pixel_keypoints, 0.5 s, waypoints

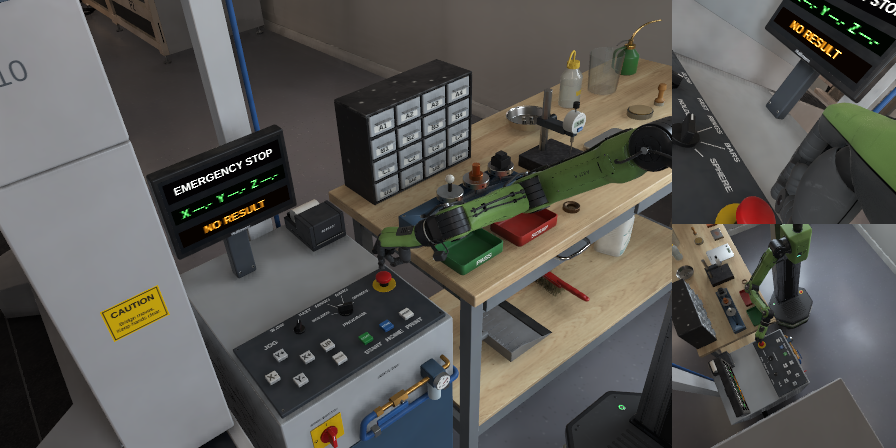R 119 103 1462, -24 69 68, -92 -38 7, 0, tips 21 45 80, 17 50 125, 6 44 74, -10 40 66. Camera 1904, -12 -80 -58

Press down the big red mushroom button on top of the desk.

R580462445564513454557507453t501500500i500497500m500500500r500500500
